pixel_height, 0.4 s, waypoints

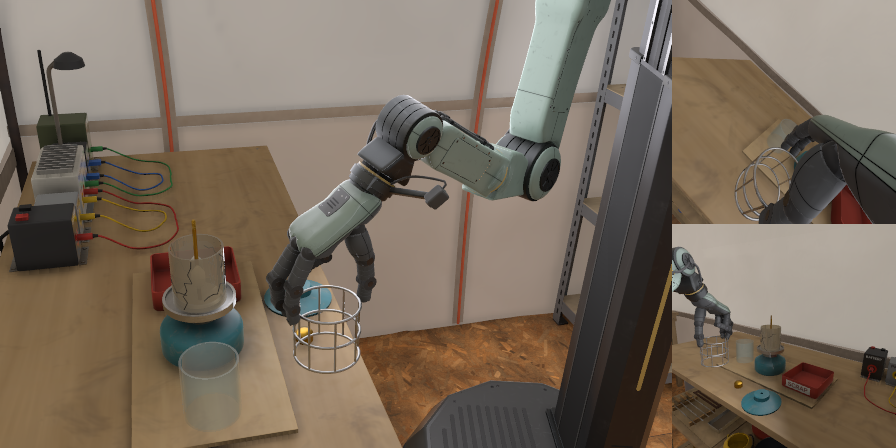R 1 545 818, 0 100 0, -91 0 -42, 92, tips 19 1 149, 30 112 150, 8 112 150, -13 51 68. Base. Camera 698, 1 46 89, 100 -2 0

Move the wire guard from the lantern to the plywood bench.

R327322114499500500485t501507501i500498500m499495500r500501499 B500500500
